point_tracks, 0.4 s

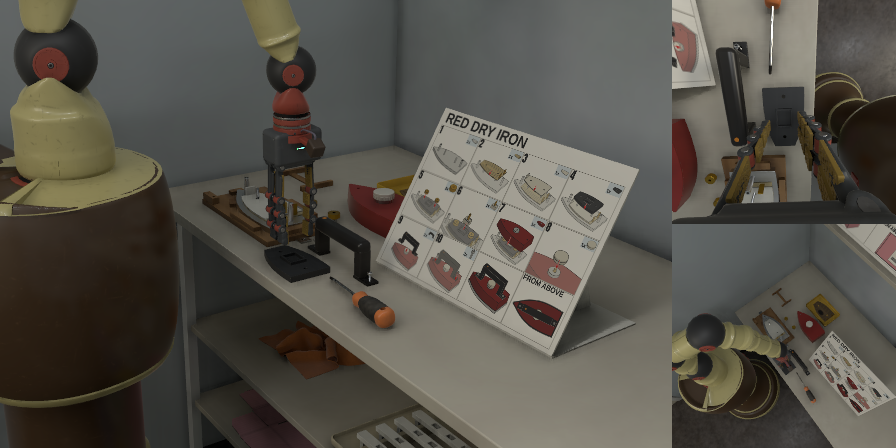R -74 5 1680, 0 93 37, -83 20 -51, 45. Base. Camera 701, 1 -93 -37
0: (291.6, 160.3, 1.636)
1: (308.2, 221.9, 1.697)
2: (276.6, 229.4, 1.664)
base: (0.000, 0.000, 0.000)

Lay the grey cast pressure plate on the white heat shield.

0: (291.8, 173.2, 1.646)
1: (308.3, 234.0, 1.707)
2: (276.7, 241.6, 1.674)
